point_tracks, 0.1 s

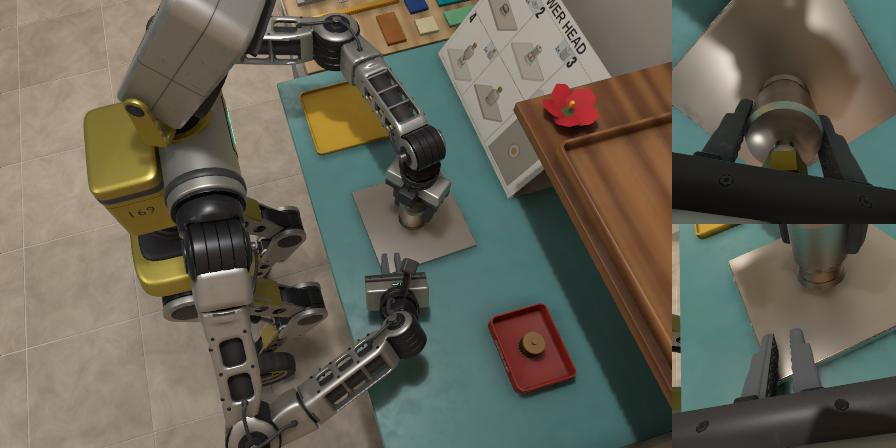R 108 72 1080, -2 -53 85, 100 -7 -2, 13. L 155 -34 1092, 6 44 90, 81 50 -30, 58. Base. Camera 1034, -5 -44 -90
0: (396.8, 298.8, 0.978)
1: (381.6, 260.0, 1.081)
2: (398.5, 258.9, 1.080)
10: (417.8, 174.9, 0.984)
11: (429.9, 215.8, 1.080)
12: (396.4, 196.6, 1.103)
base: (0.000, 0.000, 0.000)

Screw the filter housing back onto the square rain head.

0: (396.6, 299.0, 0.980)
1: (381.3, 260.6, 1.083)
2: (398.1, 259.5, 1.082)
10: (417.7, 176.2, 0.988)
11: (427.5, 215.8, 1.085)
12: (398.3, 199.0, 1.105)
